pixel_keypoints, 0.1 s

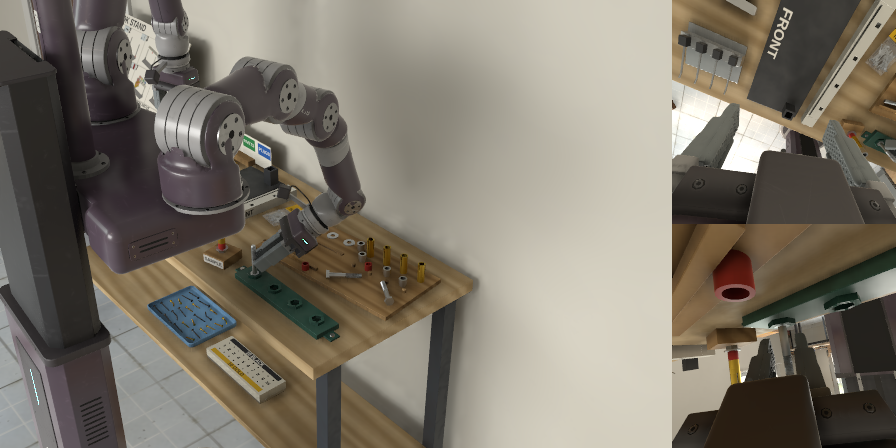R -155 74 1720, -79 58 18, 18 50 -85, 25. L -353 -238 1882, 0 86 51, 83 28 -48, 94. Base. Camera 1749, 0 -86 -52

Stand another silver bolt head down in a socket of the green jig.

R474494497427536497430553497 B500500500
